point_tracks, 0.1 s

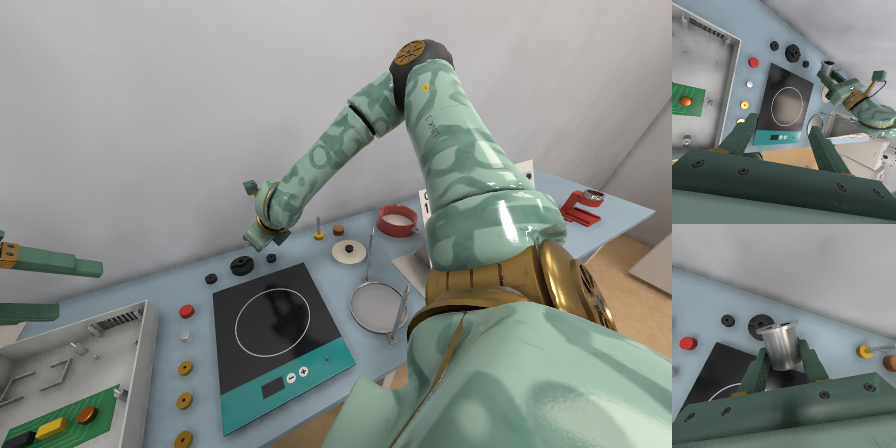R -184 38 591, -41 36 84, 55 -63 54, 40. L -340 84 292, 35 33 87, 73 -68 -4, 72. Base. Head -56 37. Camera 519, 0 -80 -61
0: (271.4, 220.8, 0.491)
1: (254.2, 246.0, 0.575)
2: (271.2, 230.2, 0.608)
10: (-138.4, 277.7, 0.187)
11: (90.7, 265.1, 0.290)
12: (40.4, 314.0, 0.294)
base: (0.000, 0.000, 0.000)
head: (-0.979, 0.650)

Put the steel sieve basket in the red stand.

0: (266.4, 226.9, 0.470)
1: (245.8, 251.0, 0.550)
2: (259.9, 234.4, 0.581)
10: (-97.7, 283.4, 0.206)
11: (104.3, 266.7, 0.307)
12: (61.0, 311.9, 0.315)
